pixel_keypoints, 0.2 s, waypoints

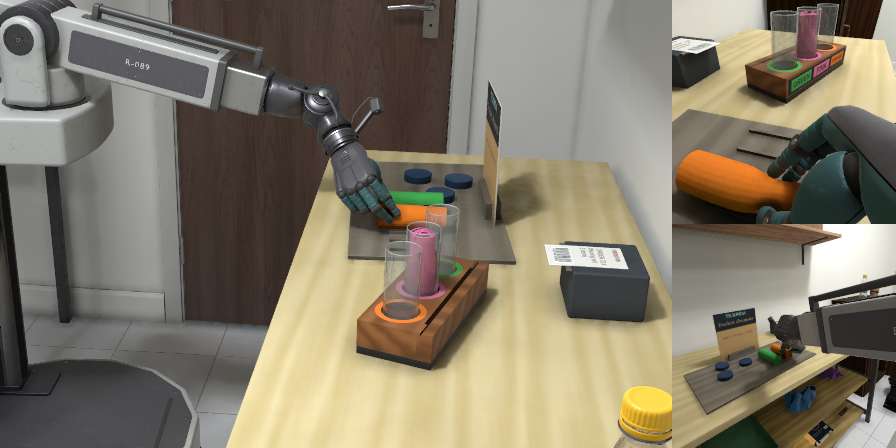R 96 -24 1723, 59 76 27, -7 37 -92, 25, tips 15 23 122, 24 61 122, 6 63 124, -9 31 78, -18 32 70. Base. Camera 668, 2 -93 -38

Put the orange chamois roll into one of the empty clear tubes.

R514398500554473496553483504t500506499i499502501m500497499r500500499l500500501 B500500500
